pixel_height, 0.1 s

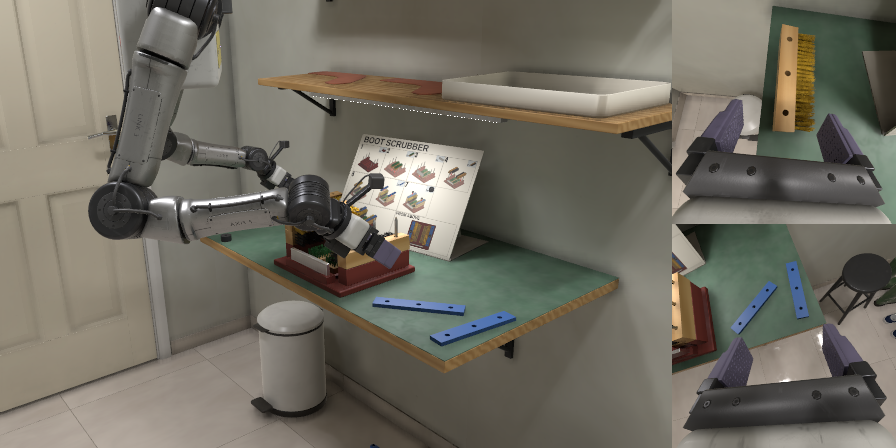R 62 432 1162, 68 64 36, 47 0 -88, 87. L -161 545 2053, 60 65 47, 57 6 -82, 92. Base. Camera 638, -1 31 95, 100 3 0

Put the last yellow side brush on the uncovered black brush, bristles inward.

R375248206 L289186093 B508486496
